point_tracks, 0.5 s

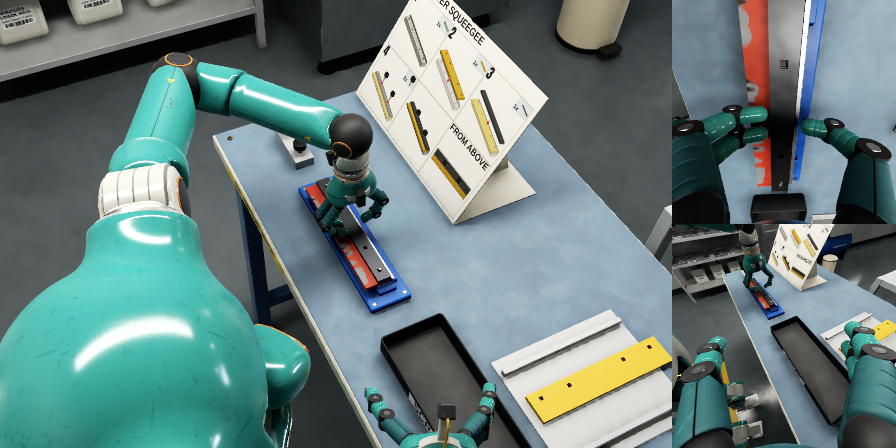R 120 221 954, 4 -40 91, 100 2 -3, 126, tips 0 -75 146, 12 74 147, -12 74 147. L 31 3 1382, 3 61 79, 91 -35 23, 32, tips 0 25 129, 12 -24 130, -12 -24 130. Base. Camera 1120, 1 -63 -77
0: (438.5, 463.2, 0.844)
1: (372.4, 395.9, 0.956)
2: (488.0, 399.1, 0.952)
3: (0.000, -0.075, 0.146)
4: (0.012, 0.074, 0.147)
5: (-0.012, 0.074, 0.147)
10: (350.7, 181.8, 1.287)
11: (364.6, 219.5, 1.388)
12: (338.9, 229.4, 1.377)
13: (0.000, 0.025, 0.129)
14: (0.012, -0.024, 0.130)
15: (-0.012, -0.024, 0.130)
base: (0.000, 0.000, 0.000)

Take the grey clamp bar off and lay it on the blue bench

0: (438.4, 463.1, 0.844)
1: (372.3, 395.8, 0.956)
2: (487.9, 399.0, 0.952)
10: (350.5, 186.9, 1.297)
11: (364.4, 224.0, 1.399)
12: (338.8, 233.9, 1.387)
15: (-0.012, -0.023, 0.130)
